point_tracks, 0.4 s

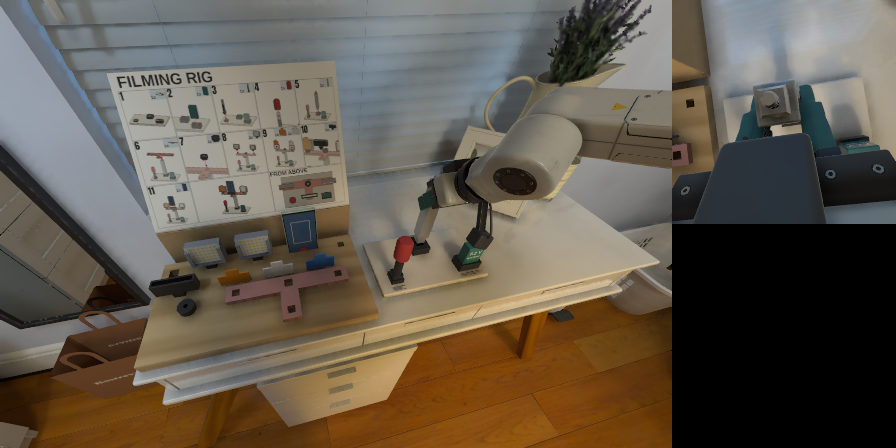R 197 -46 525, -14 13 98, 97 -16 16, 30. Base. Head 4 44. Camera 1254, 0 -72 -70
0: (470.3, 183.8, 0.407)
1: (420.5, 202.0, 0.521)
2: (442.8, 198.5, 0.529)
base: (0.000, 0.000, 0.000)
head: (0.067, 0.772)

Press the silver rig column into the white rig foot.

0: (467.9, 190.6, 0.416)
1: (422.4, 206.5, 0.531)
2: (438.3, 204.0, 0.536)
head: (0.068, 0.772)
